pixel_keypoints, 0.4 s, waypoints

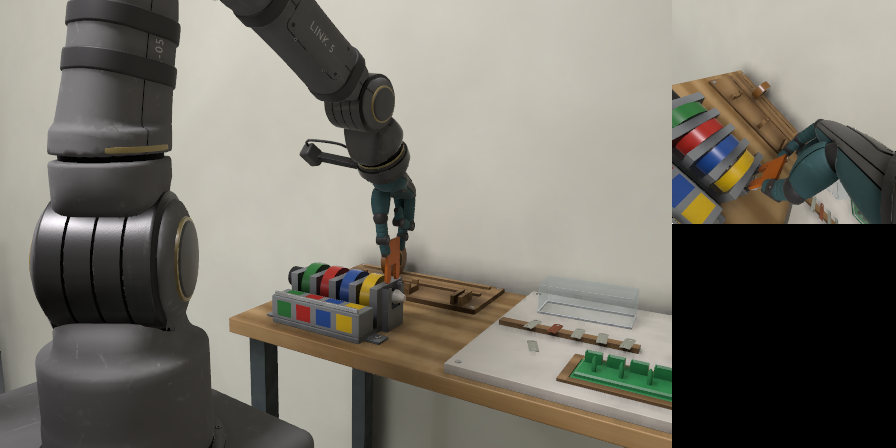R 77 28 822, 0 98 20, 57 -17 80, 18, tips 13 17 104, 13 58 105, 6 37 53. Base. Camera 301, 0 -98 -20

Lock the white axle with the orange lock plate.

R559406507553542513562537497t501517496i502484495m500500500 B500500500
